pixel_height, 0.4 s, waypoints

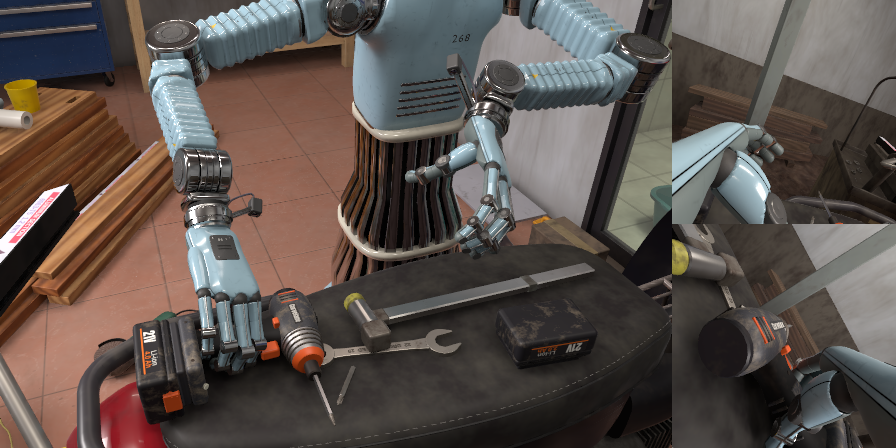R -148 576 568, -29 94 -18, 51 -1 -86, 37, tips 17 62 128, 24 115 127, 6 116 127, -11 117 122, -27 116 106. L 129 415 663, -83 50 -23, -29 -4 96, 108, tips 16 -11 120, 25 -170 118, 7 -170 118, -11 -171 113, -28 -167 90. Camera 598, 0 55 83, 100 0 0

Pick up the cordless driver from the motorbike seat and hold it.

R227345023500500500484t500513498i499491499m500495499r500497500l500498500 L434206183t500501499i500500500m500500500r500501500l500500501
